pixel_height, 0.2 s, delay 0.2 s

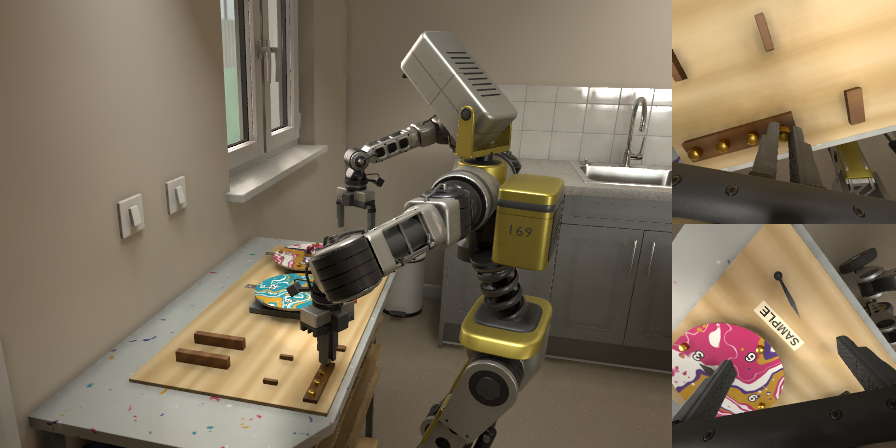R 63 511 1578, 0 100 0, 71 0 -70, 110. L -12 612 1013, 0 100 0, 71 0 71, 12. Base. Camera 651, 0 30 95, 100 -1 0

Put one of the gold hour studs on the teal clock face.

L324329079500500500488 B500500500
